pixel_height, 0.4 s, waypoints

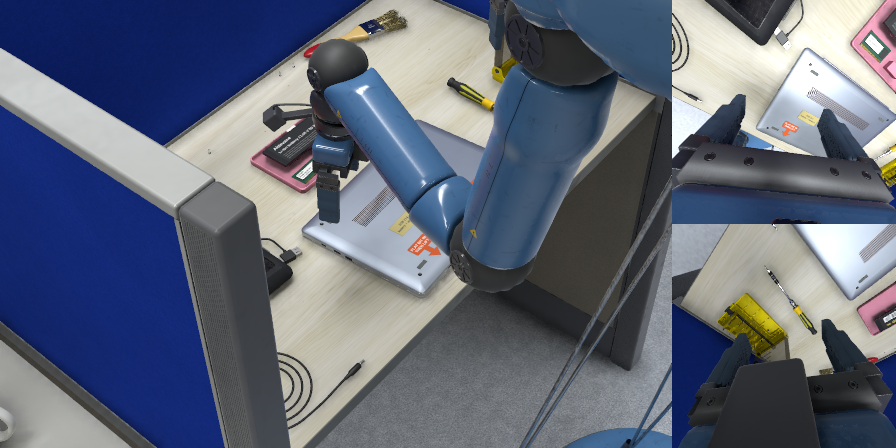R 254 1044 1433, -4 100 5, -96 -2 -29, 94. L -48 1067 1115, -4 100 7, 27 -5 96, 94. Base. Camera 1229, -4 72 70, 100 5 0

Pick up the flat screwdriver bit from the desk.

R529044172499515500496 L338187161
